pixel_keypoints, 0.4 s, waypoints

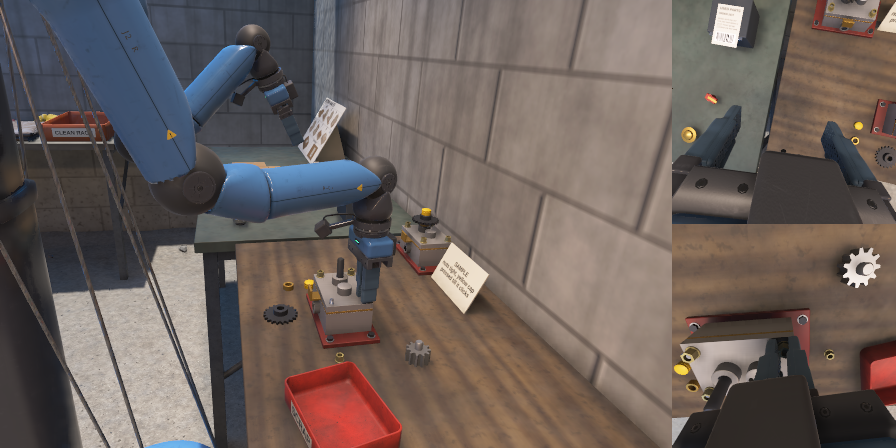R 57 129 868, -4 93 36, 33 35 -88, 12. L -105 -226 1132, 34 76 56, 25 50 -83, 94. Base. Camera 517, 4 -93 -36

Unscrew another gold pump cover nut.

R534513499524600486534602513 L436294500 B500500500
